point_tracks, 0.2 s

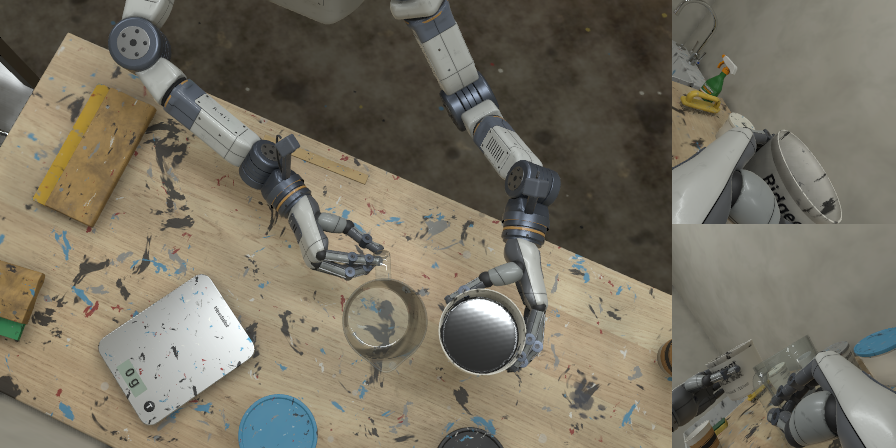R 55 46 1112, 95 28 11, -20 85 -49, 1, tips 19 38 124, 21 57 127, 5 52 124, -12 45 119, -27 49 109. L 199 144 1018, -75 66 -3, -64 -72 26, 96, tips 14 9 123, 21 -111 121, 3 -109 124, -13 -109 121, -29 -103 102. Camera 1269, -1 -22 -97
0: (294.6, 231.3, 1.098)
1: (372.9, 247.9, 1.117)
2: (370.4, 260.3, 1.107)
3: (0.019, 0.038, 0.124)
4: (0.021, 0.057, 0.127)
5: (0.005, 0.052, 0.124)
6: (-0.012, 0.045, 0.119)
7: (-0.027, 0.049, 0.109)
10: (546.1, 270.3, 1.022)
11: (451.7, 296.5, 1.033)
12: (510.5, 361.0, 1.003)
13: (0.014, 0.009, 0.123)
14: (0.021, -0.111, 0.121)
15: (0.003, -0.109, 0.124)
16: (-0.013, -0.109, 0.121)
17: (-0.029, -0.103, 0.102)

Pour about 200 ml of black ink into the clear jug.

0: (294.5, 230.5, 1.098)
1: (372.8, 247.5, 1.116)
2: (370.5, 259.2, 1.106)
3: (0.015, 0.076, 0.102)
4: (0.018, 0.023, 0.109)
5: (0.005, 0.045, 0.120)
6: (-0.011, 0.044, 0.119)
7: (-0.027, 0.050, 0.109)
10: (546.4, 269.3, 1.020)
11: (453.7, 297.6, 1.031)
12: (509.0, 358.1, 1.003)
13: (0.013, -0.030, 0.123)
14: (0.020, -0.080, 0.127)
15: (0.004, -0.092, 0.126)
16: (-0.012, -0.099, 0.123)
